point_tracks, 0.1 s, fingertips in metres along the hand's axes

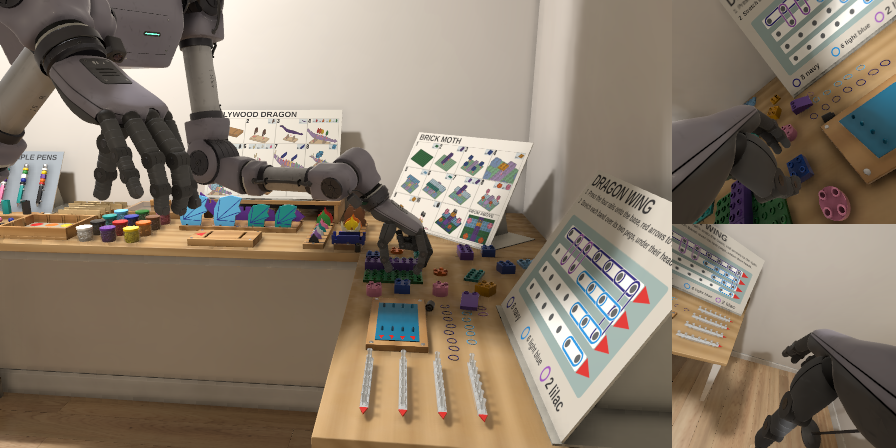R -198 -31 561, 1 97 24, 88 11 -46, 96, tips 15 -12 123, 26 105 124, 5 106 125, -16 106 122, -40 102 103. L 136 86 1122, 0 97 24, -99 -3 12, 41, tips 15 -19 124, 23 -75 126, 5 -75 125, -11 -40 66, -27 -38 59. Base. Camera 414, -1 -97 -25
0: (128.8, 70.4, 0.532)
1: (101.7, 188.4, 0.588)
2: (183.6, 197.7, 0.534)
3 thumb: (0.015, -0.012, 0.123)
4 index: (0.026, 0.105, 0.124)
5 middle: (0.005, 0.106, 0.125)
6 ring: (-0.016, 0.106, 0.122)
7 little: (-0.040, 0.102, 0.103)
10: (403.5, 207.7, 1.093)
11: (386.8, 264.7, 1.126)
12: (417.0, 265.8, 1.118)
13 thumb: (0.015, -0.019, 0.124)
14 index: (0.023, -0.075, 0.126)
15 middle: (0.005, -0.075, 0.125)
16 ring: (-0.011, -0.040, 0.066)
17 little: (-0.027, -0.038, 0.059)
base: (0.000, 0.000, 0.000)

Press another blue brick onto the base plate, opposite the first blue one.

10: (402.4, 214.0, 1.097)
11: (386.0, 270.7, 1.130)
12: (416.2, 271.8, 1.122)
15 middle: (0.005, -0.076, 0.125)
16 ring: (-0.012, -0.040, 0.065)
